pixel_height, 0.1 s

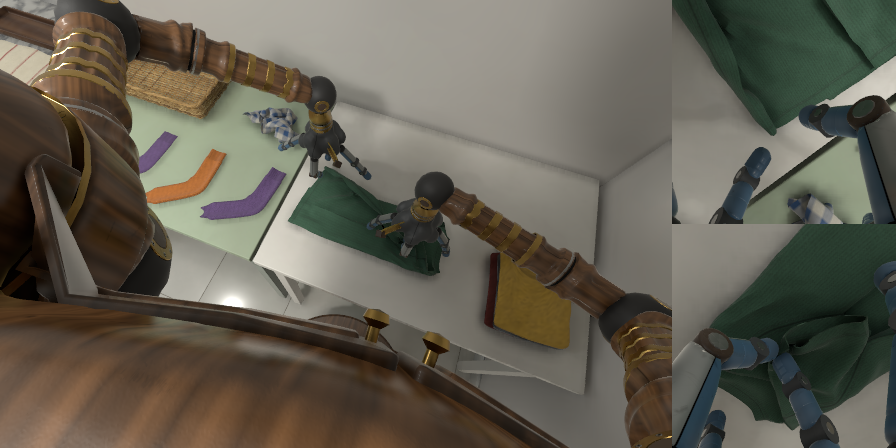R 211 868 338, 0 100 0, 37 0 93, 0, tips 0 -21 177, 115 0 177, 0 -2 176, -116 0 177. L -39 838 579, 0 100 -1, -37 -1 -93, 48, tips 0 34 179, 146 0 157, 0 -34 179, -147 0 157. Base. Camera 915, 0 91 41, 100 0 0

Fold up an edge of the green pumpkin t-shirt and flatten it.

R407238047t500519489i500500500m500472478r500500500 L326160078501499500499t500499500i499500500m500500500r501500500 B500500500
